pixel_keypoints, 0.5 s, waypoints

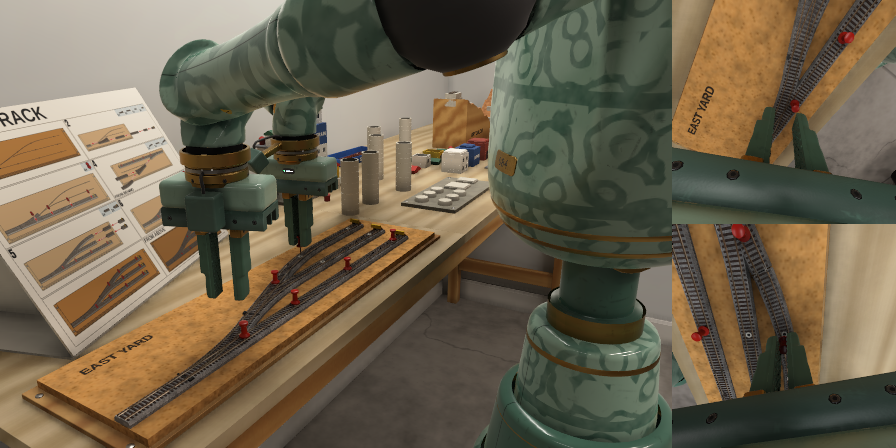R -55 19 836, 3 95 31, -92 -10 38, 9. L -118 67 602, 2 95 32, 97 5 -22, 21. Base. Camera 318, -3 -95 -31

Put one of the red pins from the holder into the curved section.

R459407502469524504457522501 L382431500 B500500500
